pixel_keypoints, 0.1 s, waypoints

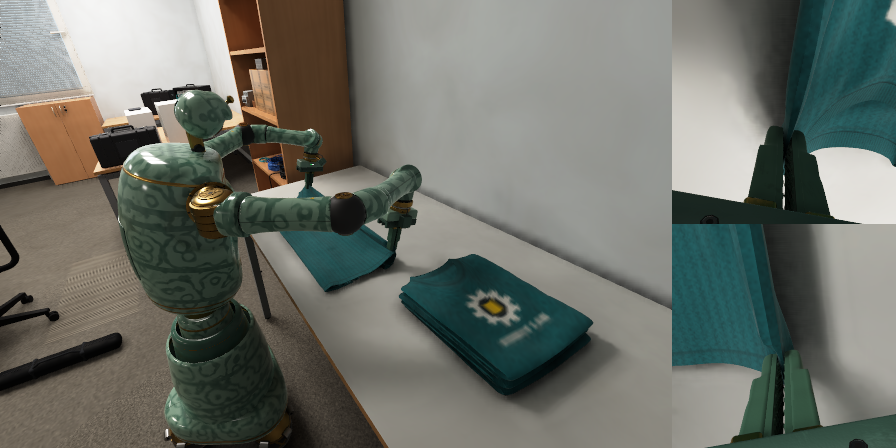R 173 66 1014, -11 92 38, 87 -9 48, 4. L -126 -174 1504, -10 91 39, -87 10 -47, 4. Base. Camera 623, -9 -87 -48

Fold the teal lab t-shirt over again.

R564477507556532509559531504 L476404504472443506474443502 B500500500
